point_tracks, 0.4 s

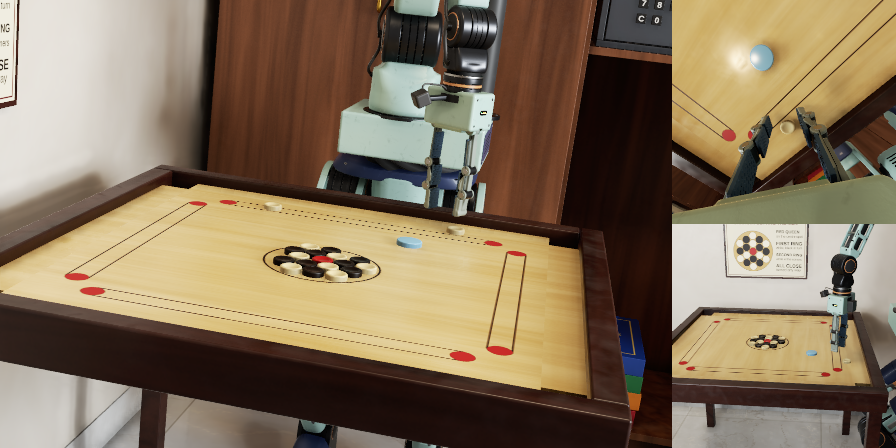R 183 -42 1708, -11 96 25, -74 -24 63, 45. Base. Camera 428, 11 -96 -25
0: (455.3, 126.4, 1.678)
1: (461.4, 202.5, 1.687)
2: (429.6, 193.4, 1.728)
base: (0.000, 0.000, 0.000)

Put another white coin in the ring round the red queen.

0: (470.1, 130.9, 1.709)
1: (476.4, 205.5, 1.718)
2: (444.7, 196.6, 1.759)
